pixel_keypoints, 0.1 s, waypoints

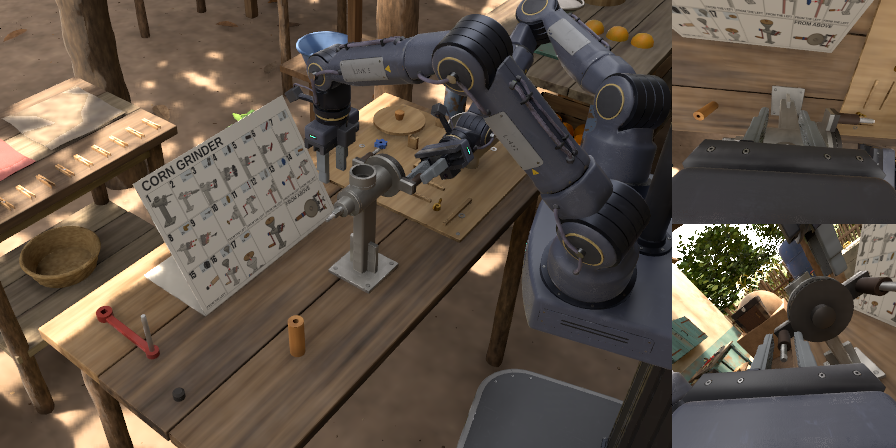R 166 -92 1422, -62 51 -60, -67 5 74, 29. L -6 -106 1399, 1 77 64, 62 -51 60, 43. Base. Camera 1856, -1 -77 -64

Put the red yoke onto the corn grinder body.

R620379515599415516580419516 L495340500506407500486430500 B500500500
